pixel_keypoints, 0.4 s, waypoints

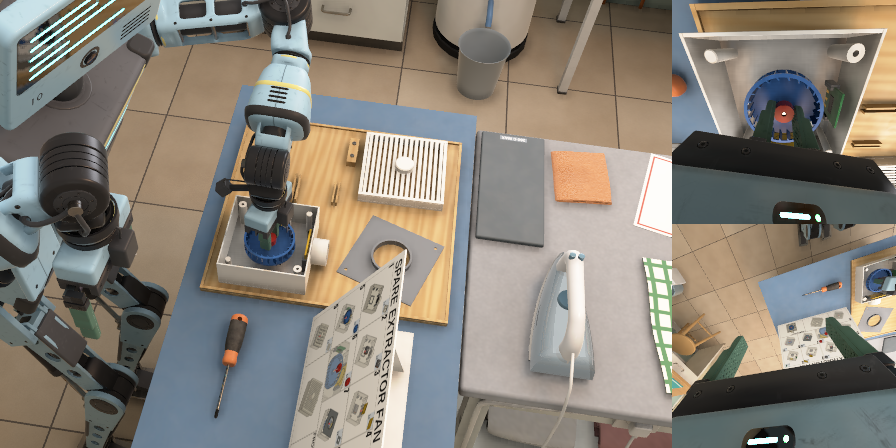R -277 78 1064, -4 61 80, 21 -77 60, 110. L -129 26 1696, -4 60 80, 39 -72 57, 24. Base. Camera 1434, 4 -60 -80

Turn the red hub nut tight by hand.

R255506500 L432462502440513498426526505 B500500500
